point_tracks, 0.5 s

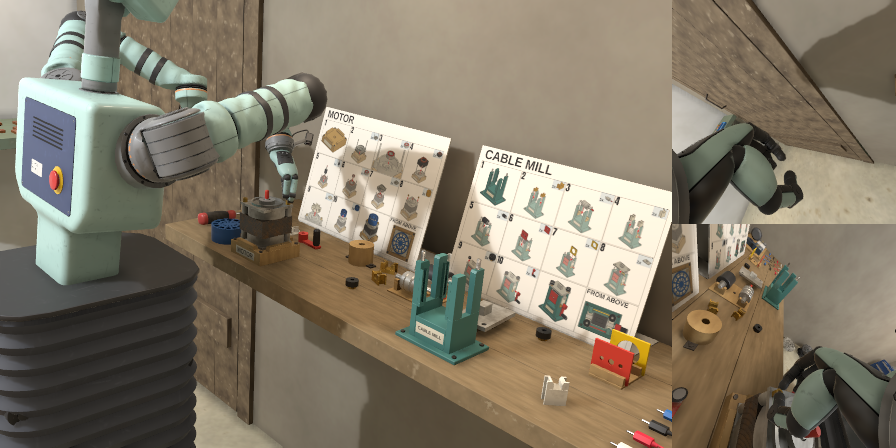R -107 -48 1664, -6 95 31, 24 32 -92, 1, tips 14 28 91, 16 46 92, 6 37 56. L -364 -194 1974, -6 95 31, 13 32 -94, 9, tips 15 -24 91, 14 -55 92, 5 -36 62. Base. Camera 612, 6 -95 -32
0: (289.0, 148.9, 1.626)
1: (286.1, 200.2, 1.674)
2: (287.9, 203.0, 1.654)
3: (0.014, 0.028, 0.091)
4: (0.016, 0.046, 0.092)
5: (0.006, 0.037, 0.056)
10: (197.4, 104.6, 1.936)
11: (197.1, 151.1, 1.961)
12: (197.6, 148.6, 1.988)
13: (0.015, -0.024, 0.091)
14: (0.014, -0.055, 0.092)
15: (0.005, -0.036, 0.062)
base: (0.000, 0.000, 0.000)

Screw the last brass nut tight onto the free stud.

0: (288.9, 149.3, 1.628)
1: (285.8, 200.3, 1.677)
2: (287.9, 203.6, 1.654)
3: (0.014, 0.024, 0.090)
4: (0.015, 0.049, 0.092)
5: (0.006, 0.037, 0.057)
10: (197.5, 104.8, 1.937)
11: (197.2, 151.2, 1.961)
12: (197.7, 148.7, 1.989)
